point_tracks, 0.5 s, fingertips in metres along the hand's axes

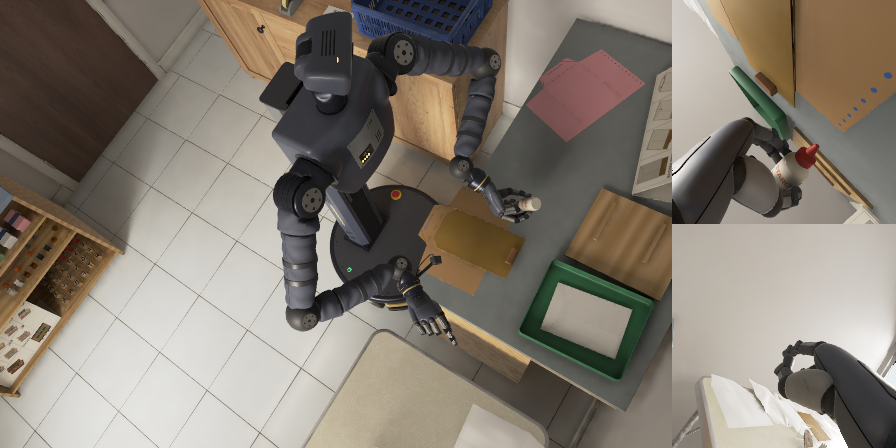R 299 307 1529, 48 83 28, 9 27 -96, 0, tips 33 80 95, 29 110 121, 5 39 67, -10 38 59, -22 36 57. L 558 -55 1611, 100 3 -3, 3 -100 2, 33, tips 14 -20 125, 23 -68 126, 6 -68 126, -10 -43 56, -22 -42 51. Base. Camera 2454, -25 -35 -90
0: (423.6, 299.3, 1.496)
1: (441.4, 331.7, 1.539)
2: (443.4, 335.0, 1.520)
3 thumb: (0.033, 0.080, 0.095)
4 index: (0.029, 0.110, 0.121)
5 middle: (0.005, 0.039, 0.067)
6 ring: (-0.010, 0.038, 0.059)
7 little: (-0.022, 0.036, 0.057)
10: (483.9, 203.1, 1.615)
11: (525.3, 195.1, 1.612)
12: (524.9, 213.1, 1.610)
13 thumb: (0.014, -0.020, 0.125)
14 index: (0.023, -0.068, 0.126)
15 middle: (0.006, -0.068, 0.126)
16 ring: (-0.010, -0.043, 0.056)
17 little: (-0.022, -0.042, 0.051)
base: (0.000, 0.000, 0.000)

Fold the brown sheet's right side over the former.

0: (423.7, 299.3, 1.496)
1: (441.5, 331.7, 1.539)
2: (443.5, 335.0, 1.520)
3 thumb: (0.033, 0.078, 0.094)
5 middle: (0.006, 0.040, 0.064)
7 little: (-0.021, 0.037, 0.056)
10: (483.3, 206.3, 1.643)
11: (524.0, 201.0, 1.639)
12: (523.7, 213.6, 1.638)
13 thumb: (0.015, -0.032, 0.122)
14 index: (0.023, -0.063, 0.124)
15 middle: (0.006, -0.062, 0.123)
16 ring: (-0.010, -0.044, 0.056)
